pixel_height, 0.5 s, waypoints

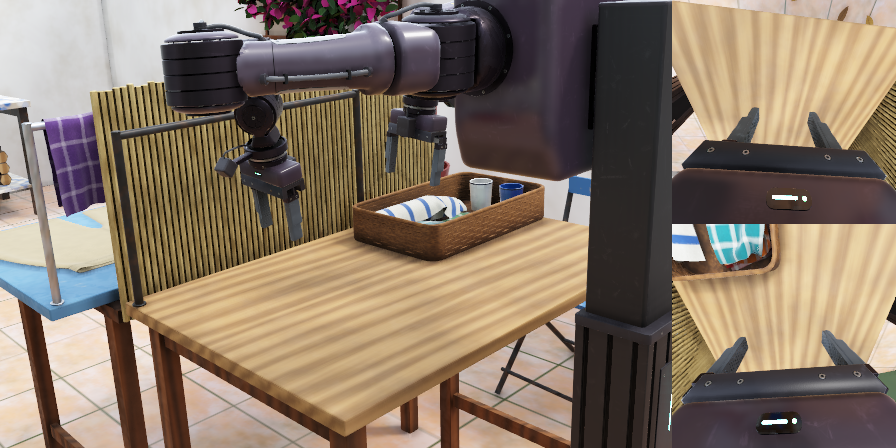R 135 362 1491, -13 99 0, 68 9 -73, 108. L -114 380 1238, 8 98 18, -67 -8 74, 70. Camera 583, -2 29 96, 100 5 0

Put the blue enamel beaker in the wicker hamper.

done
